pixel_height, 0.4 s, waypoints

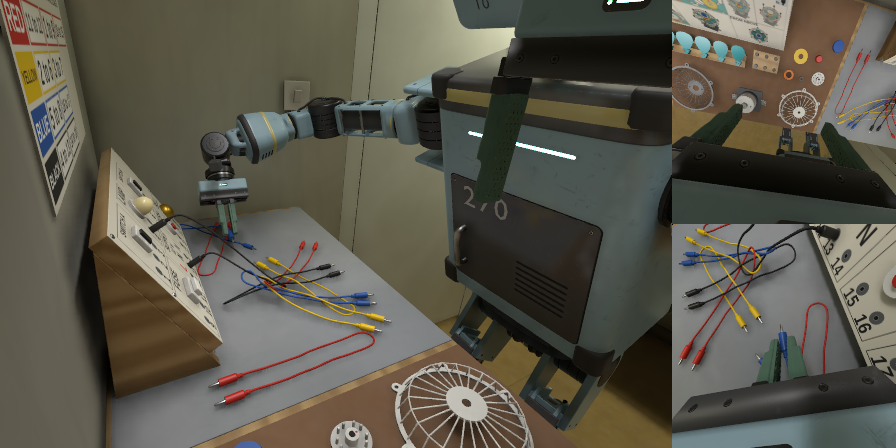R -228 375 769, 28 78 -56, -90 1 -44, 10. L 147 71 195, 0 100 0, -48 0 88, 110. Base. Camera 441, 3 41 91, 100 -7 0

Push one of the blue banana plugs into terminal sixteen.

R219209119518565503490 L572215369 B500500500
